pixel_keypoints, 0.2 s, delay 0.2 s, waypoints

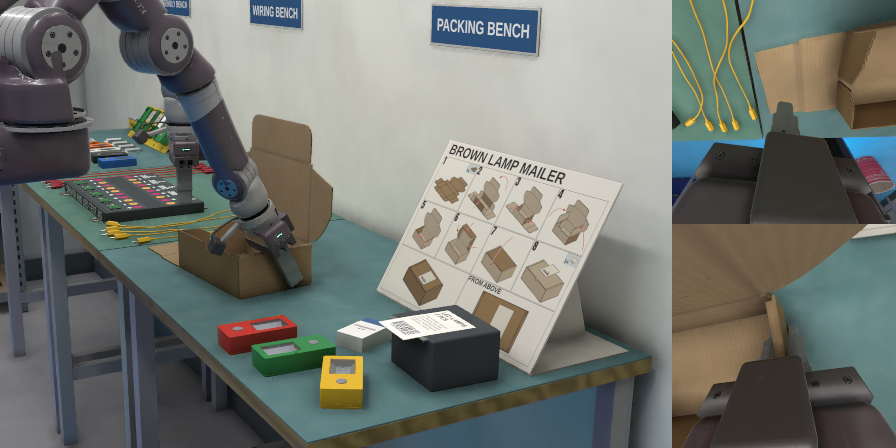R -83 93 1713, 39 78 49, 56 22 -80, 14. L -310 -54 1947, -1 97 24, 28 23 -93, 0. Base. Camera 546, 0 -97 -25

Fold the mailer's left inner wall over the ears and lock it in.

R425507501450580500457586503 L337395530342481529336477530 B501501499
